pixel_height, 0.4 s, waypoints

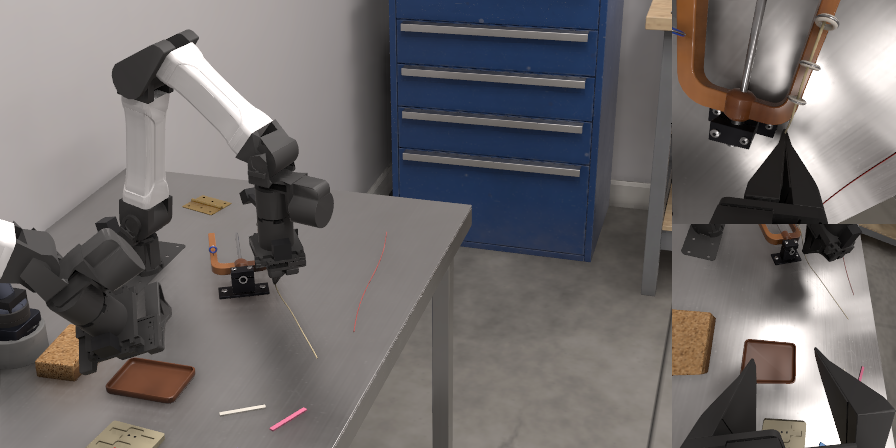R -306 798 1364, 35 77 54, 93 -35 -10, 75. L -140 891 1639, -1 100 5, 97 0 26, 0. Camera 914, -2 44 90, 100 4 0

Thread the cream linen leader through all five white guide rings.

R142316116 L271272033477504495500
